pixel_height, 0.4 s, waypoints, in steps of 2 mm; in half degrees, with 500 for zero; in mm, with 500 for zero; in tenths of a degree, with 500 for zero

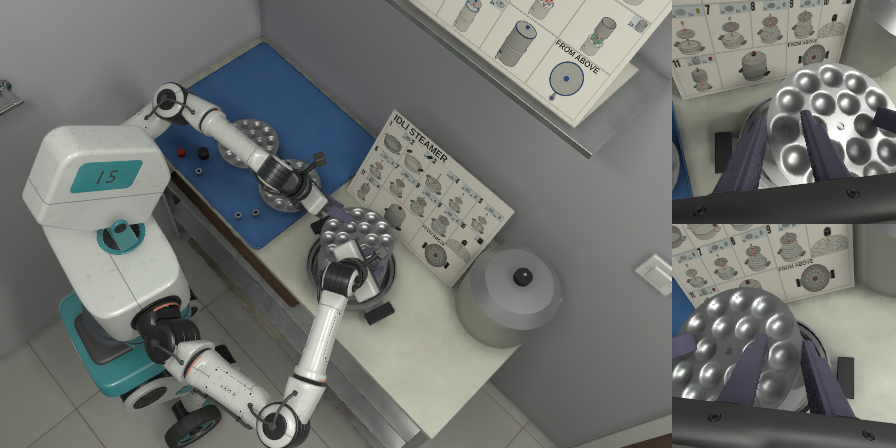R 173 1319 596, 37 77 51, 46 33 -83, 39. L 99 1320 726, 63 78 6, 48 -32 -82, 39. Base. Camera 2394, 5 88 46, 100 -6 0

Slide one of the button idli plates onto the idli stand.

R371260531502498501499 L343217531498501498499 B500500500
